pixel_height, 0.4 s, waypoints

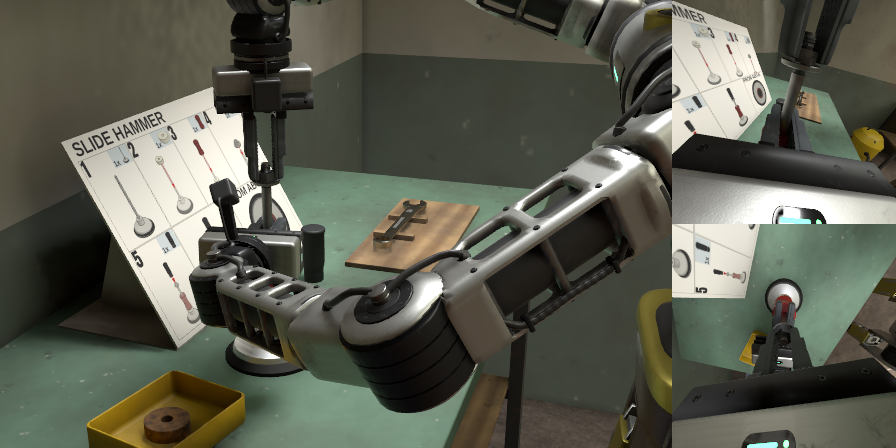R -86 298 1016, 0 100 -1, 98 0 20, 18. L -83 379 1034, 16 3 99, 99 0 -16, 12. Base. Camera 546, 0 34 94, 100 1 0

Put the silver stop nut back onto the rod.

R263168247500579500490 L270235156498500500489 B499500500
